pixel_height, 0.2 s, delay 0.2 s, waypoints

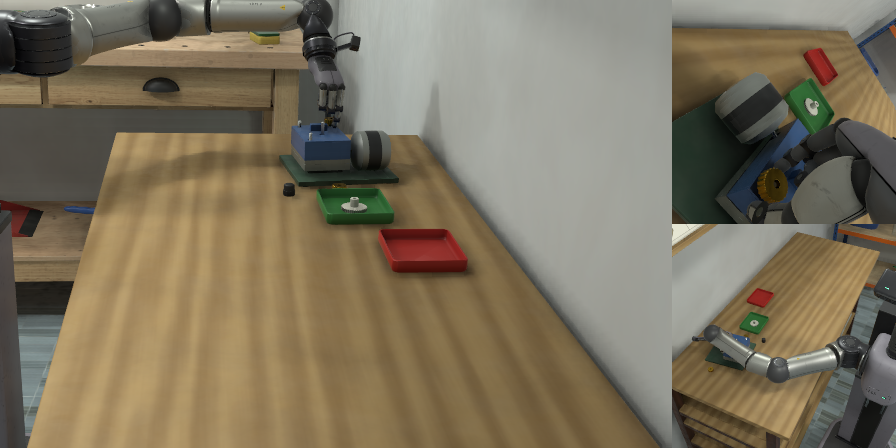R 12 460 1844, 0 100 1, 29 1 -96, 18, tips 13 18 105, 13 61 105, 5 36 62, -8 34 55. Base. Camera 549, 1 34 94, 100 -4 0

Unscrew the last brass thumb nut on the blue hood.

R331118089499565500499t500500500i501499500m500500500r500500500 B500499500
